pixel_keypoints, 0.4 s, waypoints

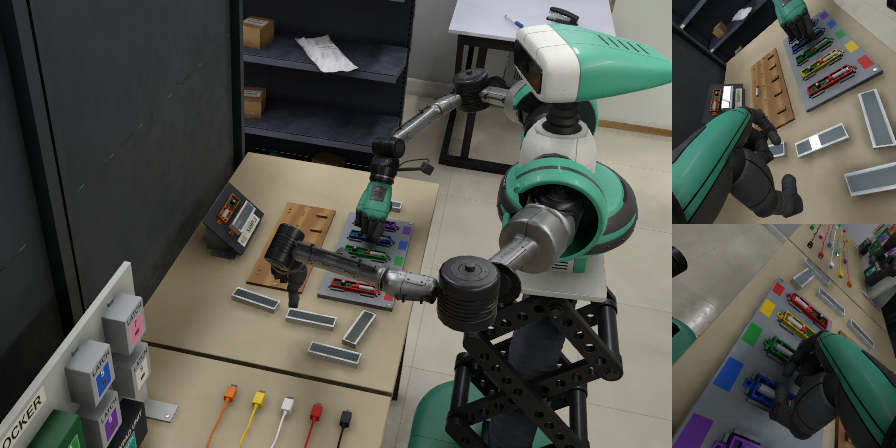R 101 36 1837, -6 82 57, -26 54 -80, 4, tips 18 33 107, 18 61 108, 7 43 74, -10 40 66, -21 39 60. L -79 140 1513, -6 82 57, -6 57 -82, 25, tips 16 -19 106, 16 -74 108, 7 -44 74, -10 -40 66, -21 -39 59. Base. Camera 1946, 6 -82 -57

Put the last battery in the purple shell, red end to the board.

R539453497536511498532521495t500499499i500501500m500500500r500500500l501500500 L461531500459616498461591502t500501500i500500500m500500500r500500500l500500500 B500500500
